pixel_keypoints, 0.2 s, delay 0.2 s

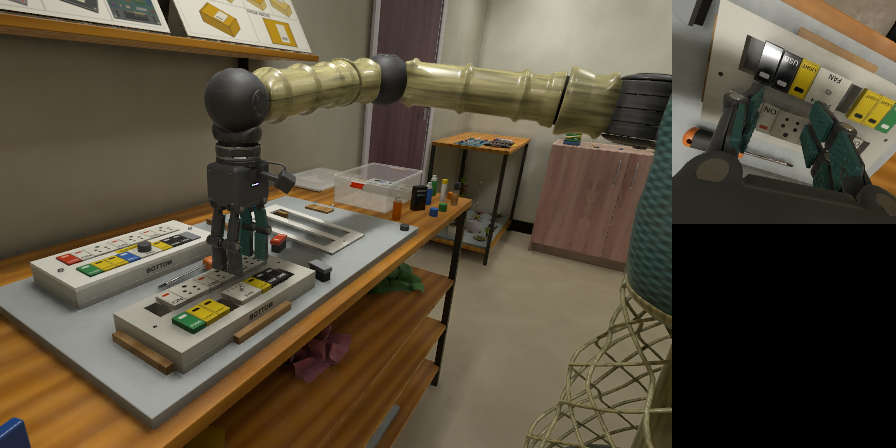R -149 48 632, -6 94 34, -44 28 -85, 53. Base. Camera 1138, 5 -94 -34

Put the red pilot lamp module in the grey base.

R429414646441502633419522643 B500500500
